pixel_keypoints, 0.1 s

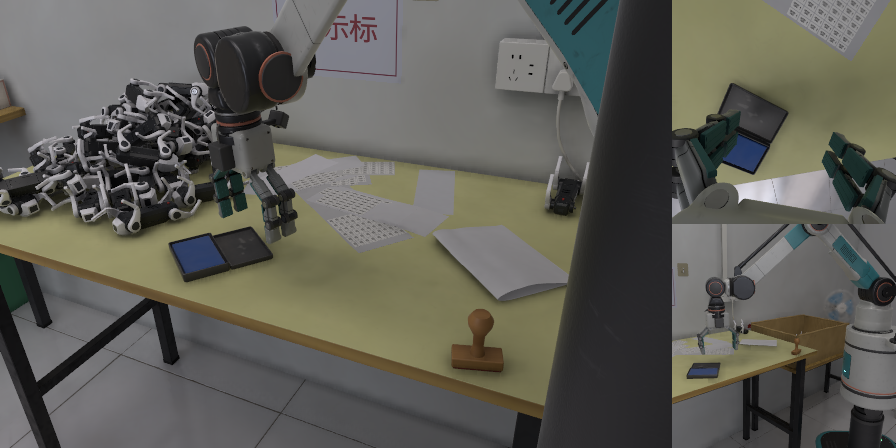R -122 -1 888, 9 88 46, 66 30 -69, 117. Camera 487, -3 -88 -48

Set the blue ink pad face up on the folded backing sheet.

R380395510375477517409530503
